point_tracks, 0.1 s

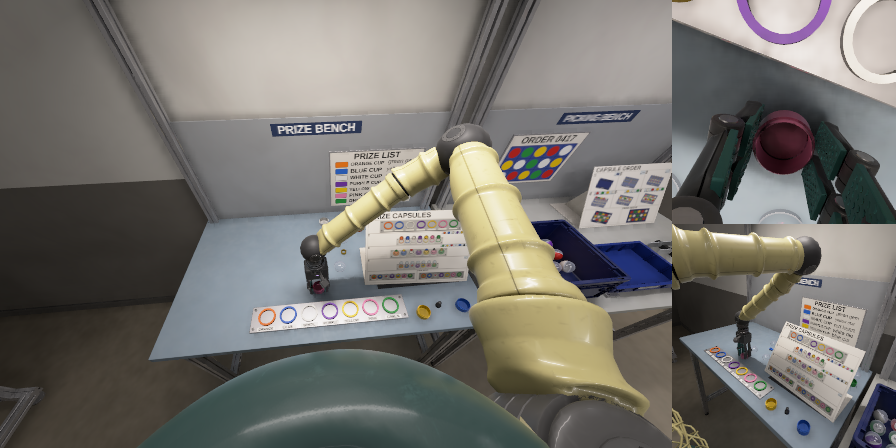R -69 240 878, 1 70 71, -99 12 -11, 44. Base. Camera 827, 0 -70 -71
0: (315.3, 267.1, 0.793)
1: (325.6, 283.1, 0.882)
2: (309.2, 285.6, 0.874)
base: (0.000, 0.000, 0.000)

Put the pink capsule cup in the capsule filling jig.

0: (316.8, 263.0, 0.770)
1: (326.7, 279.9, 0.858)
2: (310.9, 282.3, 0.851)
